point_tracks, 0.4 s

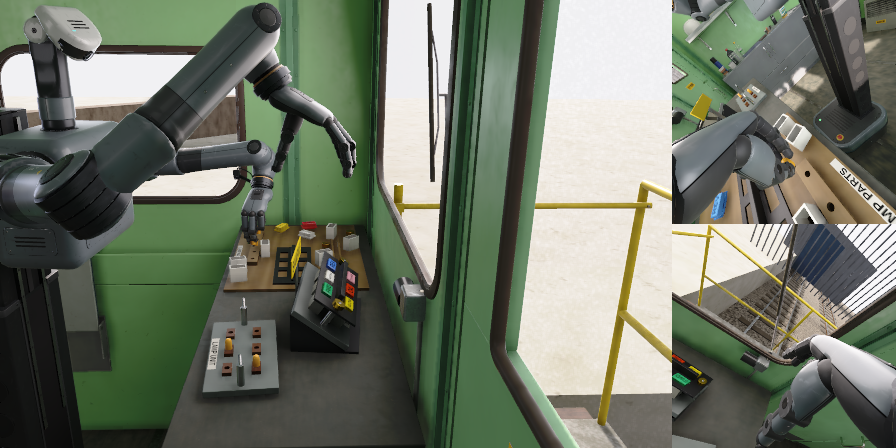R -40 -98 965, -1 95 31, 100 3 -5, 96, tips 17 -13 122, 29 106 123, 6 107 125, -18 107 121. L -238 34 1639, -1 95 32, 14 -32 94, 5, tips 17 -37 123, 25 -58 125, 6 -58 124, -13 -42 57. Base. Camera 639, 1 -95 -31
0: (311.1, 91.6, 0.928)
1: (277.0, 163.9, 0.969)
2: (345.9, 165.5, 0.962)
3: (0.017, -0.013, 0.122)
4: (0.029, 0.106, 0.123)
5: (0.006, 0.107, 0.125)
6: (-0.018, 0.107, 0.121)
10: (249.8, 194.2, 1.600)
11: (252.6, 233.4, 1.650)
12: (250.2, 236.3, 1.627)
13: (0.017, -0.037, 0.123)
14: (0.025, -0.058, 0.125)
15: (0.006, -0.058, 0.124)
16: (-0.013, -0.042, 0.057)
base: (0.000, 0.000, 0.000)

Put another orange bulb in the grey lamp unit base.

0: (311.2, 91.7, 0.928)
1: (277.1, 164.1, 0.968)
2: (346.0, 165.6, 0.962)
10: (248.2, 200.3, 1.499)
11: (251.2, 242.4, 1.546)
12: (248.4, 244.9, 1.527)
13: (0.019, -0.047, 0.120)
14: (0.025, -0.053, 0.123)
15: (0.006, -0.053, 0.122)
16: (-0.013, -0.043, 0.056)
